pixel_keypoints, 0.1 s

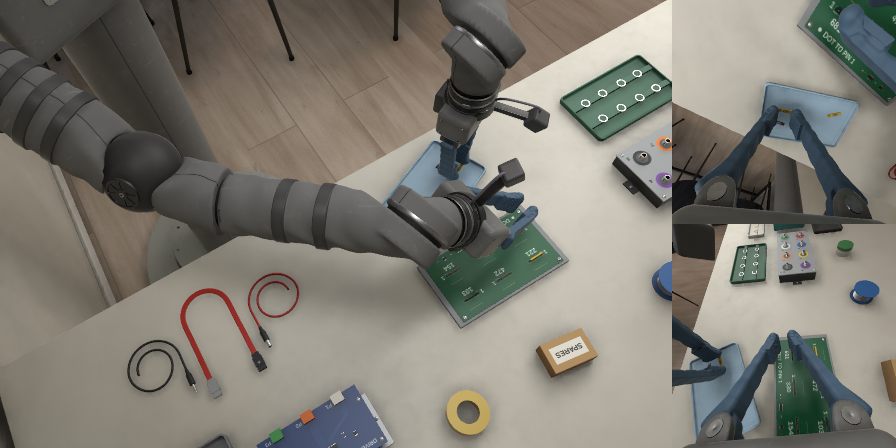R 263 -20 819, 71 -10 70, 55 69 -46, 12. L 188 -97 905, 5 46 89, -57 74 -36, 19. Camera 811, -9 -45 -89

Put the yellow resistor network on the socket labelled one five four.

R633486485666459490684479490 L633326488609409490621393486
